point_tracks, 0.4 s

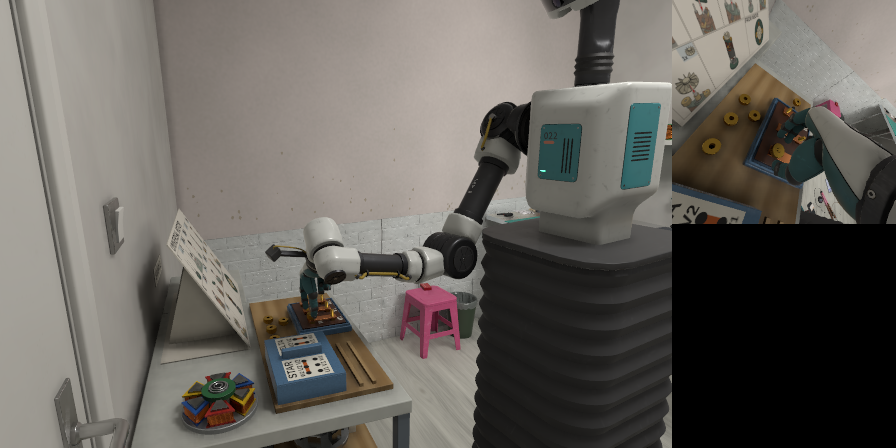R -59 199 1005, 3 97 22, -22 -21 95, 35, tips 12 22 124, 24 72 125, 6 72 125, -10 41 61, -21 40 54. Base. Camera 493, -3 -97 -23
0: (308.0, 258.7, 0.978)
1: (311.9, 311.8, 0.979)
2: (308.2, 302.5, 1.031)
3: (0.012, 0.022, 0.124)
4: (0.024, 0.072, 0.125)
5: (0.006, 0.072, 0.125)
6: (-0.010, 0.041, 0.061)
7: (-0.021, 0.040, 0.054)
base: (0.000, 0.000, 0.000)

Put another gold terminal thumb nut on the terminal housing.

0: (292.1, 255.3, 0.977)
1: (301.6, 307.2, 0.983)
2: (288.0, 300.6, 1.023)
3: (0.014, 0.022, 0.125)
4: (0.024, 0.071, 0.126)
5: (0.006, 0.071, 0.125)
6: (-0.010, 0.041, 0.065)
7: (-0.021, 0.039, 0.060)
